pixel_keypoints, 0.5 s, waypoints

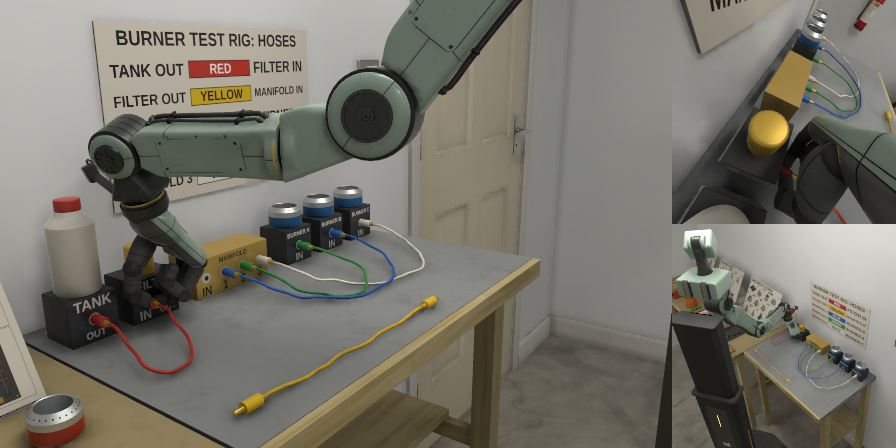R -280 128 942, -31 94 10, 67 15 72, 0, tips 19 42 128, 24 68 131, 8 54 75, -13 52 67. Base. Camera 383, -2 -97 -25

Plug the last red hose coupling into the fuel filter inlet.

R345501492316612490329613494t500498499i500502500m500500500r500500500 B500500500
